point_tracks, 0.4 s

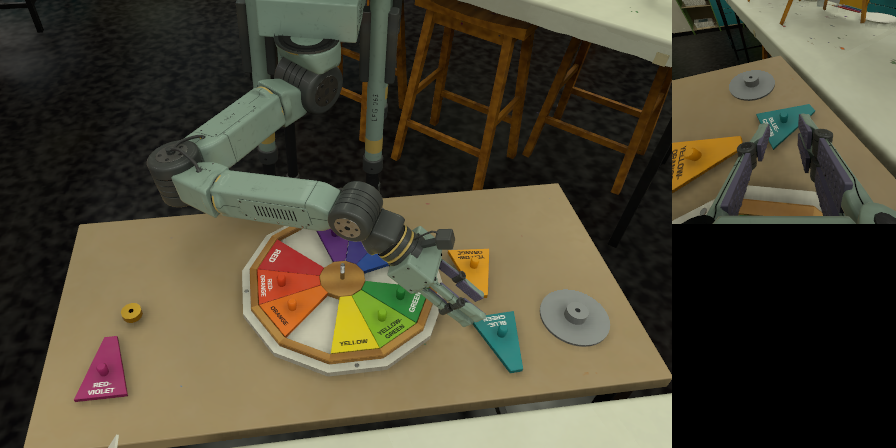R 216 128 936, 76 60 25, -32 68 -66, 36. Base. Camera 830, 0 -70 -72
0: (415.0, 258.8, 0.906)
1: (471.6, 288.9, 0.955)
2: (466.0, 315.6, 0.918)
base: (0.000, 0.000, 0.000)

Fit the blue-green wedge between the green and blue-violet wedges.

0: (426.1, 262.5, 0.903)
1: (482.3, 292.7, 0.952)
2: (477.1, 319.6, 0.915)
